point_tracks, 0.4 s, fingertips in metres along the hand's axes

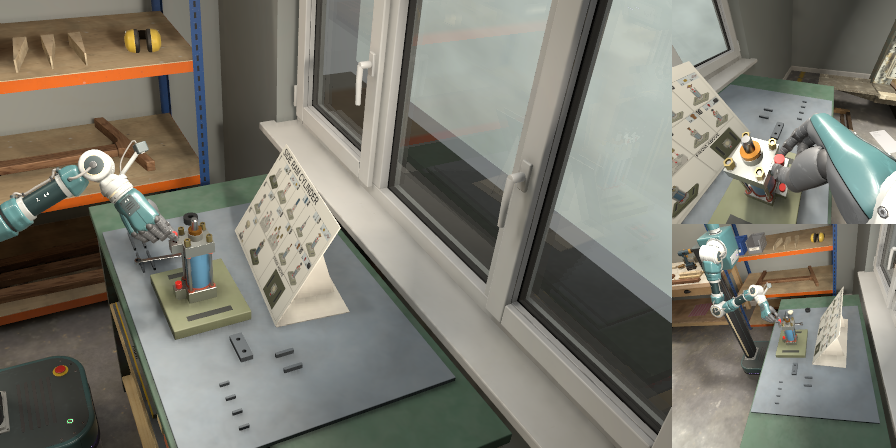R -378 23 1562, 49 54 68, 44 52 -73, 4, tips 16 34 124, 16 60 125, 6 45 65, -10 42 58, -22 41 52. Base. Camera 1920, 6 -83 -56
0: (134.8, 203.5, 1.480)
1: (169.5, 230.1, 1.570)
2: (172.2, 235.6, 1.553)
3 thumb: (0.016, 0.034, 0.124)
4 index: (0.016, 0.060, 0.125)
5 middle: (0.006, 0.045, 0.065)
6 ring: (-0.010, 0.042, 0.058)
7 little: (-0.022, 0.041, 0.052)
base: (0.000, 0.000, 0.000)

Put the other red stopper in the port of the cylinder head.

0: (133.8, 201.2, 1.481)
1: (169.6, 229.2, 1.567)
2: (171.9, 233.5, 1.552)
3 thumb: (0.017, 0.039, 0.123)
4 index: (0.017, 0.055, 0.124)
5 middle: (0.006, 0.045, 0.066)
6 ring: (-0.010, 0.042, 0.059)
7 little: (-0.022, 0.041, 0.053)
